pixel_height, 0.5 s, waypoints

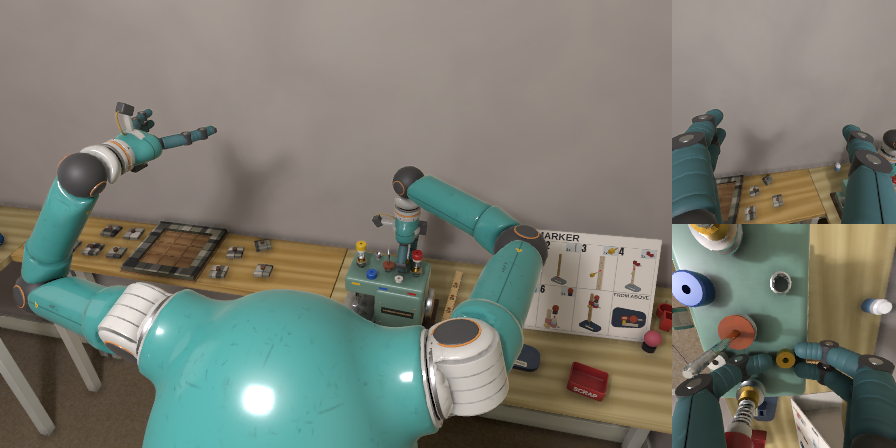R 140 826 966, 1 100 -1, 30 0 95, 21, tips 0 -20 129, 12 18 130, -12 18 130. L -327 418 924, 40 7 91, 91 2 -40, 126, tips 0 75 145, 12 -74 147, -12 -74 147. Base. Camera 985, -2 59 81, 100 4 0

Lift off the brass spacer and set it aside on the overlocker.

R405253190500500500504t500499500i500502500m500502500 L176124567500500500500 B500500500
